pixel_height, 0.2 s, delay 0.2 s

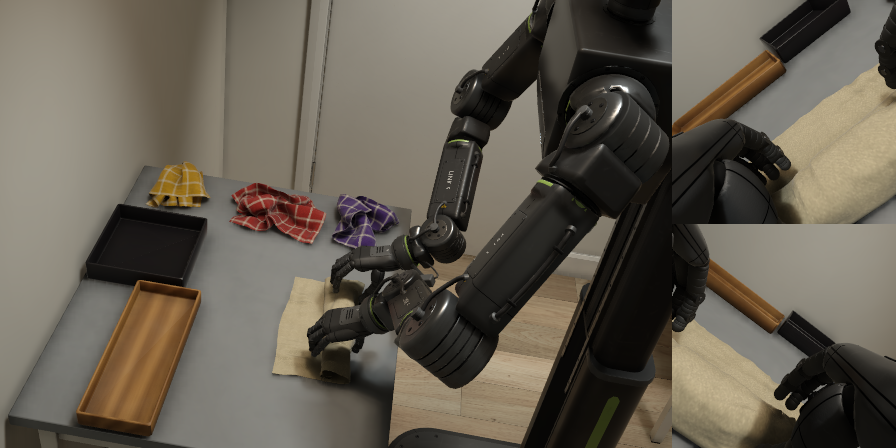R 139 1066 1117, -33 94 -8, -94 -32 13, 38, tips 12 14 105, 18 64 105, 4 65 106, -11 65 102, -24 67 92. L 116 1074 992, -2 99 13, 99 4 -14, 52, tips 13 -7 105, 18 -72 105, 3 -72 105, -10 -72 102, -23 -74 92. Base. Camera 1111, 7 63 77, 99 -11 0

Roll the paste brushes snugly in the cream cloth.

R340283059497500480496t500501500i500498500m500498500r500498500l500498500 L328334055499500496497t500498500i500501500m500501500r500502500l500503500 B500500500
